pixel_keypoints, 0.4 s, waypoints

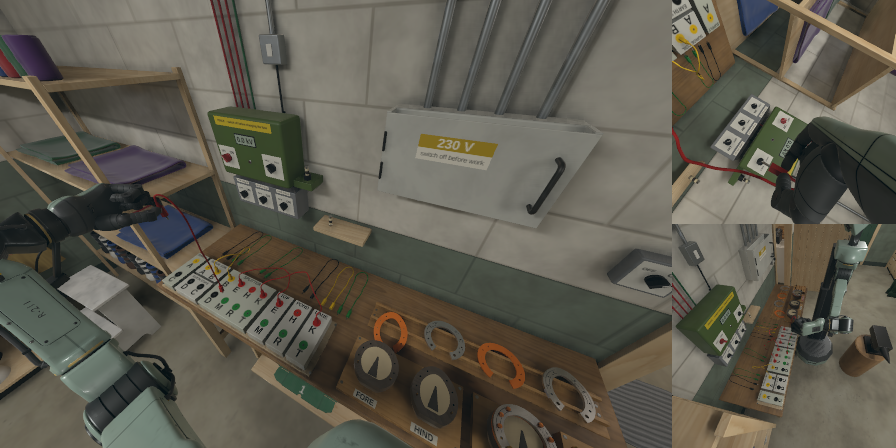R -418 -43 540, 87 -15 47, -47 -54 70, 0, tips 23 43 129, 24 67 131, 8 54 76, -14 52 67. Base. Head -62 38. Camera 839, 0 -79 -62

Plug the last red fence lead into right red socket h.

R261485509t504526483i506475481m500499500r500500500 B500500500
